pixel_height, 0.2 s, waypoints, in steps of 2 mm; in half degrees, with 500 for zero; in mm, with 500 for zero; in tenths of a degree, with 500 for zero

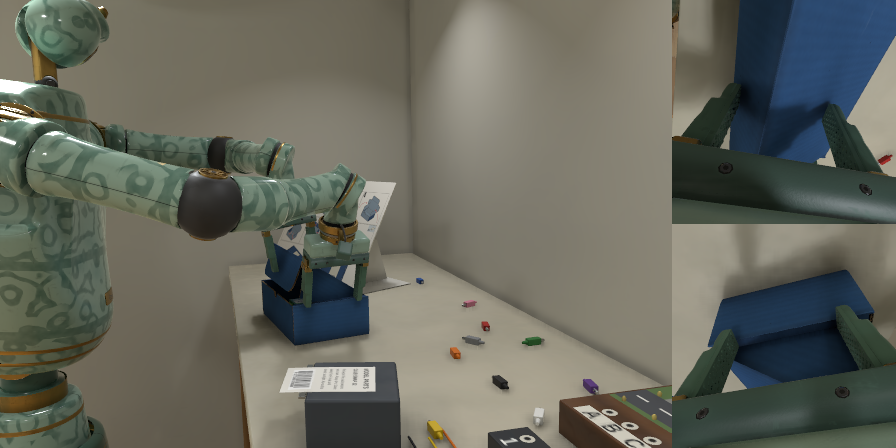R -15 279 1052, -10 96 25, -93 0 -36, 89. L -92 232 1163, 14 99 -3, 92 -12 37, 75. Base. Camera 1165, 0 14 99, 100 3 0

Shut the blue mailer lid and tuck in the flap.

R332299439499500500501 L300262463498500504499 B500500500
